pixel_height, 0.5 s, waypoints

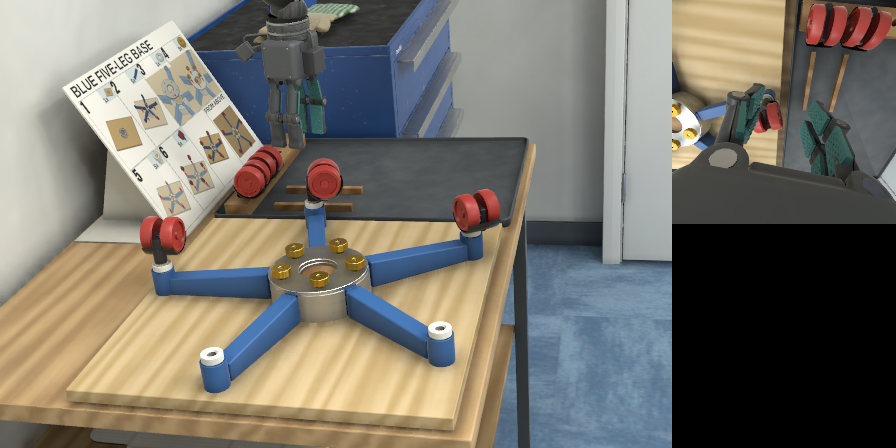R -107 488 1421, -2 100 0, 46 1 89, 59. Base. Camera 657, -4 42 91, 99 10 0

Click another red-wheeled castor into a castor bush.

R247142127501474503500 B500500500
